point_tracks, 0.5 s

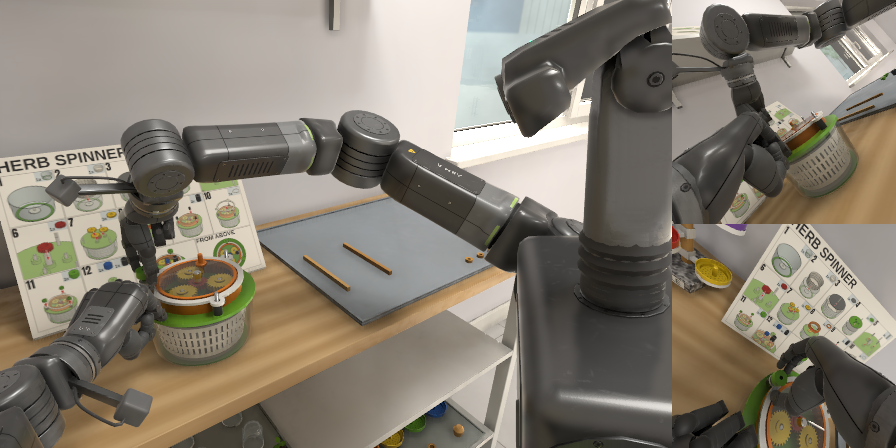R -289 69 664, -2 92 40, -59 -33 73, 32, tips 15 22 124, 24 70 125, 8 68 125, -10 42 59, -22 41 53. L -248 132 609, 10 28 95, -12 96 -27, 0, tips 21 -44 80, 17 -51 125, 6 -44 74, -10 -40 66, -22 -39 60. Base. Camera 467, 2 -91 -40
0: (132.1, 194.3, 0.616)
1: (150.1, 275.9, 0.645)
2: (140.8, 261.7, 0.683)
3: (0.015, 0.022, 0.124)
4: (0.024, 0.070, 0.125)
5: (0.008, 0.068, 0.125)
6: (-0.010, 0.042, 0.059)
7: (-0.022, 0.041, 0.053)
10: (105.1, 310.0, 0.494)
11: (155.7, 325.1, 0.606)
12: (158.9, 310.5, 0.611)
13: (0.021, -0.044, 0.080)
14: (0.017, -0.051, 0.125)
15: (0.006, -0.044, 0.074)
16: (-0.010, -0.040, 0.066)
17: (-0.022, -0.039, 0.060)
base: (0.000, 0.000, 0.000)

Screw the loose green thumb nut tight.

0: (132.3, 193.9, 0.616)
1: (163.0, 267.9, 0.666)
2: (128.3, 268.7, 0.662)
3: (0.015, 0.024, 0.124)
4: (0.023, 0.070, 0.126)
5: (0.006, 0.069, 0.125)
6: (-0.010, 0.041, 0.064)
7: (-0.022, 0.039, 0.059)
10: (106.4, 312.4, 0.497)
11: (156.4, 327.4, 0.609)
12: (159.7, 312.9, 0.614)
14: (0.017, -0.050, 0.124)
15: (0.006, -0.043, 0.074)
16: (-0.010, -0.041, 0.067)
17: (-0.022, -0.039, 0.059)
